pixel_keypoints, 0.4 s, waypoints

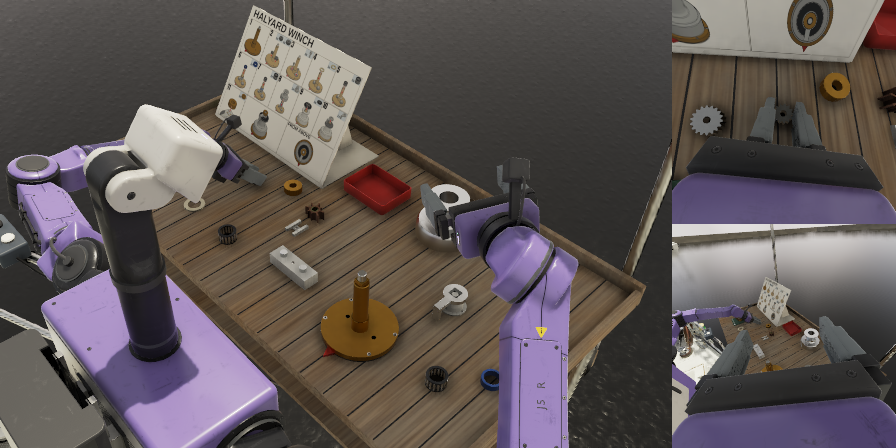R 170 -47 950, -19 -49 85, 97 -24 8, 94. L -189 -115 1710, 59 26 76, 55 56 -62, 27. Base. Camera 1070, 1 -75 -66

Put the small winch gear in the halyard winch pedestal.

R663513500 L385387469426422471423415462 B500500500
